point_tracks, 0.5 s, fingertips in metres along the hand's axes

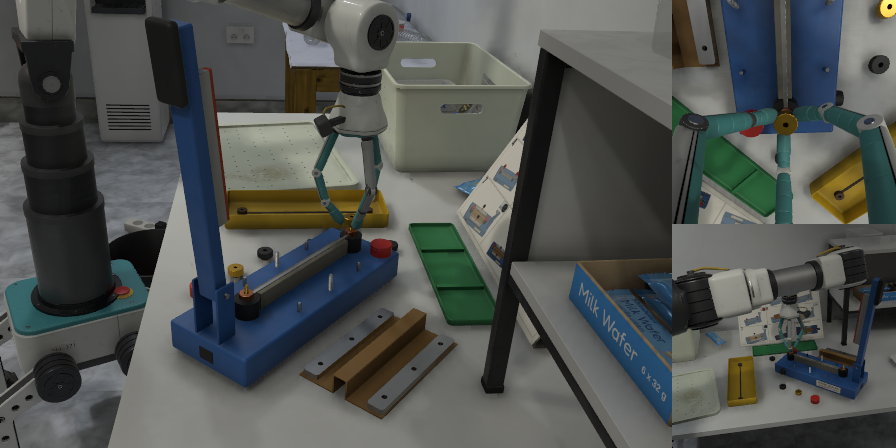R 26 -9 1071, -4 89 45, -37 -43 82, 18, tips 0 -14 199, 15 9 199, -14 8 199. Base. Camera 1282, 4 -89 -45
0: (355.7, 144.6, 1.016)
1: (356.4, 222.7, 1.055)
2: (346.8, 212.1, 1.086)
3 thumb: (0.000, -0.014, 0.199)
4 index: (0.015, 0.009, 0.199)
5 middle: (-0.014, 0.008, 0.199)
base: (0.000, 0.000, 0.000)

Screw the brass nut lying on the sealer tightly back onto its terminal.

0: (355.7, 148.7, 1.019)
1: (354.7, 224.4, 1.064)
2: (348.7, 217.8, 1.084)
3 thumb: (0.000, -0.003, 0.195)
4 index: (0.000, 0.000, 0.194)
5 middle: (0.001, -0.001, 0.194)
